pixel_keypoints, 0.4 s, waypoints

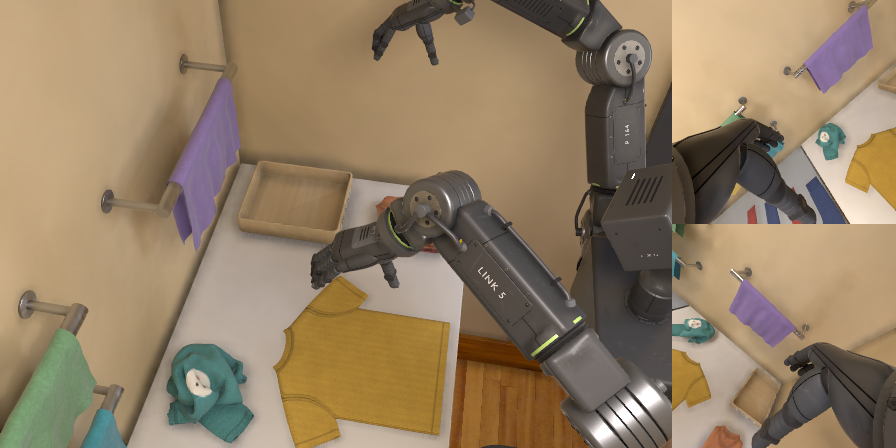R 121 -290 1240, 0 67 74, -98 -14 13, 81, tips 13 -10 103, 18 89 104, 3 90 105, -11 90 102, -24 88 86. L 28 71 962, 0 67 75, 98 14 -13, 81, tips 13 10 103, 18 -89 104, 3 -90 105, -11 -90 102, -24 -88 86. Base. Camera 2121, 0 -67 -75

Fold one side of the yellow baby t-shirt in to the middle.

R614145595625249567577225584 L522488500 B500500500
